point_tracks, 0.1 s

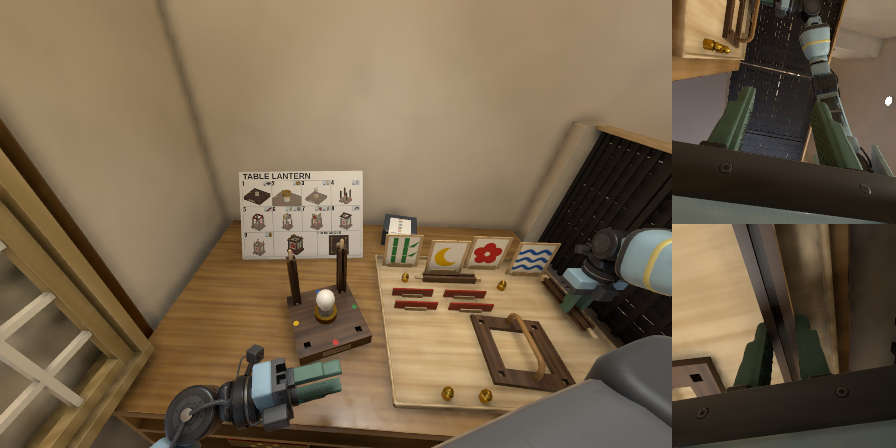R 629 222 667, 0 83 56, 100 2 -3, 21. L -4 255 415, 97 -14 19, -1 -82 -57, 52. Base. Camera 1453, 0 -82 -57
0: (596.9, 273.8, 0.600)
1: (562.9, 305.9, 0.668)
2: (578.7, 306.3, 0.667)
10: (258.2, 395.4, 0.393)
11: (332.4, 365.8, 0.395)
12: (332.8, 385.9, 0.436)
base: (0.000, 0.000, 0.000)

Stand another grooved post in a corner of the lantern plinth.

0: (590.3, 269.3, 0.588)
1: (560.8, 302.8, 0.654)
2: (568.1, 302.3, 0.655)
10: (258.2, 395.4, 0.393)
11: (332.3, 365.8, 0.395)
12: (332.8, 385.9, 0.436)
